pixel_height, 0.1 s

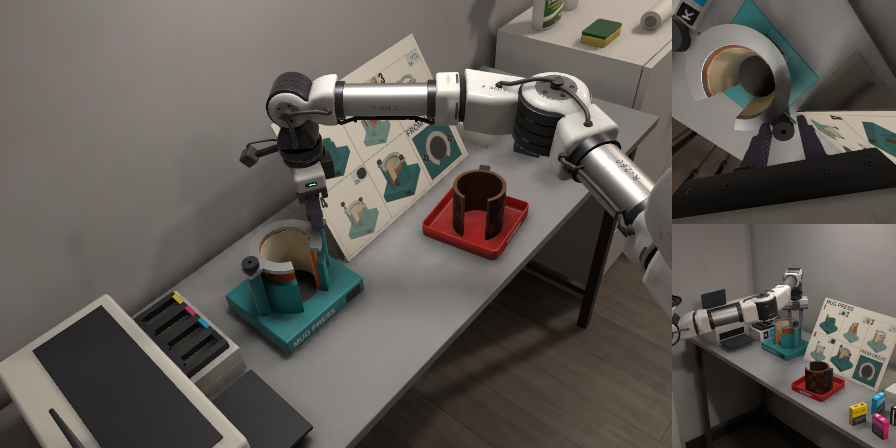R -114 652 763, 1 100 1, -22 0 97, 36. Base. Camera 816, -8 66 74, 99 12 0

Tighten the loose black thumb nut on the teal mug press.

R313213163499437500500 B500500500
